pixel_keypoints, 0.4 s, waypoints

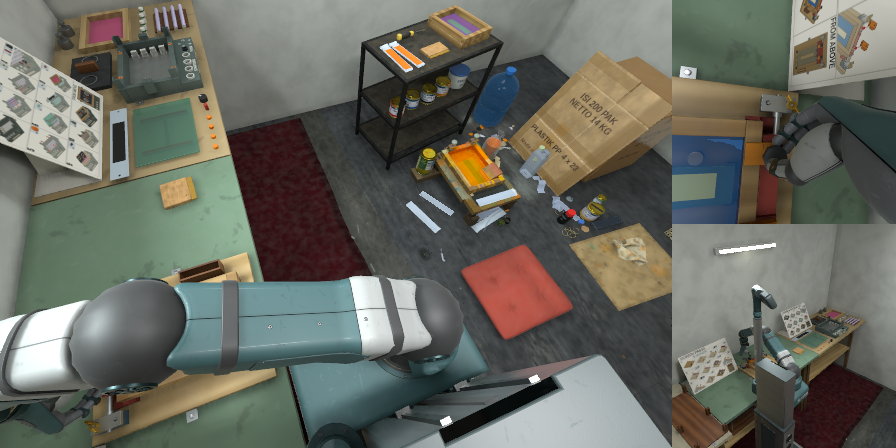R -474 316 618, 19 -10 98, -23 96 14, 17, tips 16 33 124, 24 65 125, 6 65 125. Base. Camera 766, 0 -50 -87

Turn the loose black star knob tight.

R176749551262730502256736508t501510497i499493498m500494498
